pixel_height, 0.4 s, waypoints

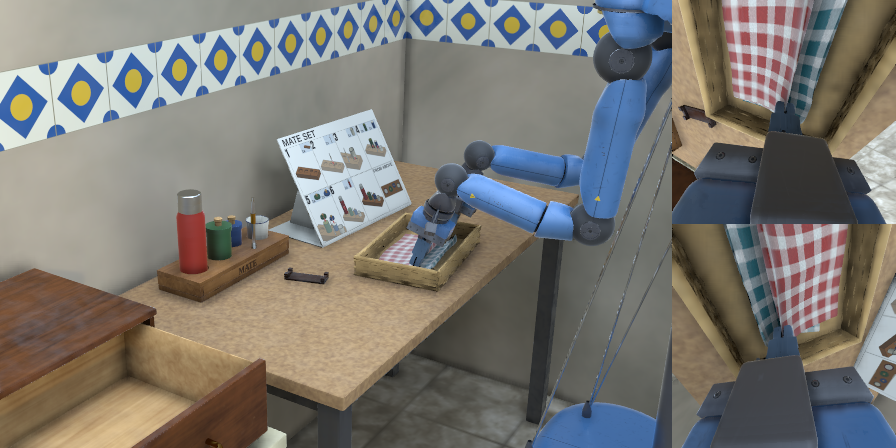R 288 822 2092, -30 94 14, -85 -33 40, 2. L 196 821 1897, -30 94 14, 85 34 -40, 2. Base. Camera 866, 0 36 93, 100 0 0

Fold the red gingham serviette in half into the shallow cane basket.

R450236029499500497498 L421266030499500497499 B500500500
